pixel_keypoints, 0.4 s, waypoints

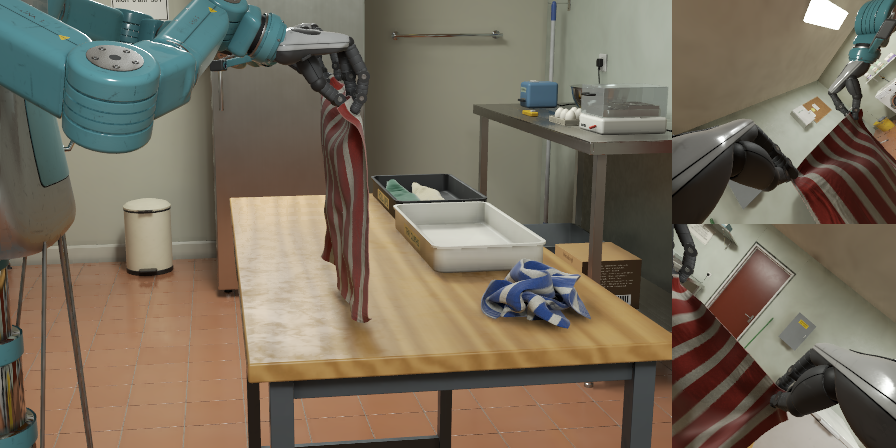R 21 -164 1301, 47 81 35, 84 -53 11, 0, tips 15 41 125, 22 50 126, 3 46 124. L -13 -236 1533, 60 74 -32, -51 65 56, 0, tips 9 -47 122, 20 -42 122, 4 -55 127. Base. Camera 437, -1 -98 -21

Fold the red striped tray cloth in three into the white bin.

R471195498509317495521306495t504529486i497479490m502493496 L448206499488289500494276500t509477489i499511494m501513493 B500500500
